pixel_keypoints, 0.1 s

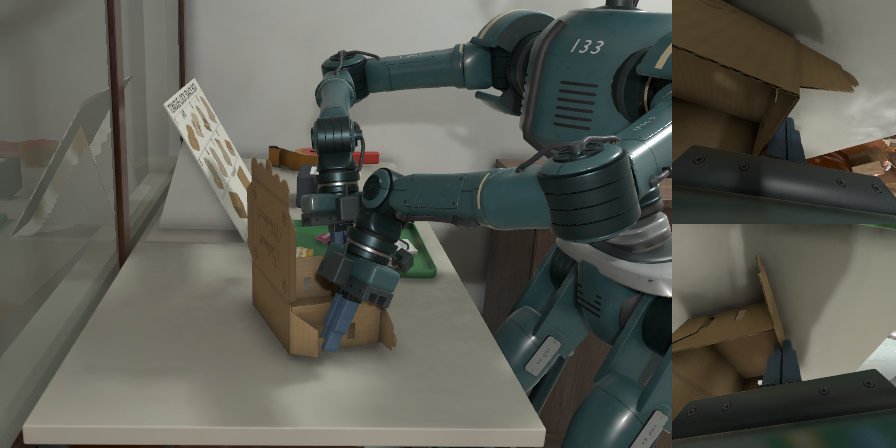R 12 73 1163, 7 100 0, 93 -7 36, 0. L -9 155 997, -39 92 5, 53 26 -80, 0. Base. Camera 471, 4 -95 -29

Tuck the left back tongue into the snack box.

R501455500502570501511569499 L530549498496676502491669499
